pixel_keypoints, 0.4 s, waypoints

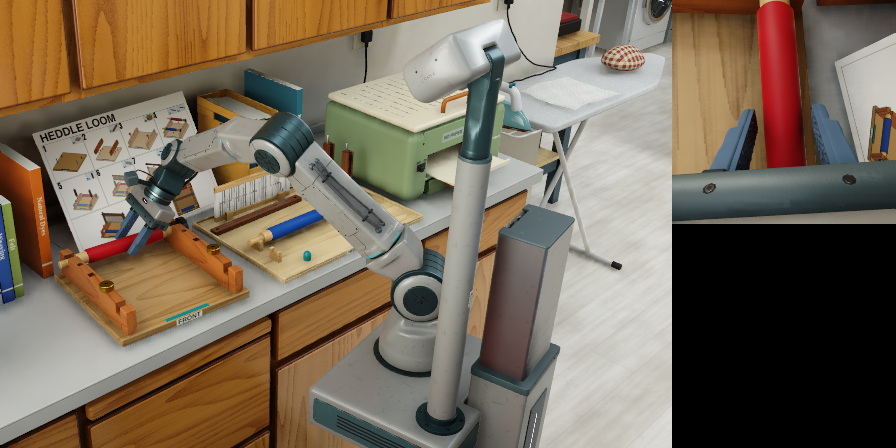R -458 40 1894, -56 80 19, -62 -56 54, 46. Base. Camera 1017, 5 -88 -47

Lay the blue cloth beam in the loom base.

R331435496310515496294489496 B500500500
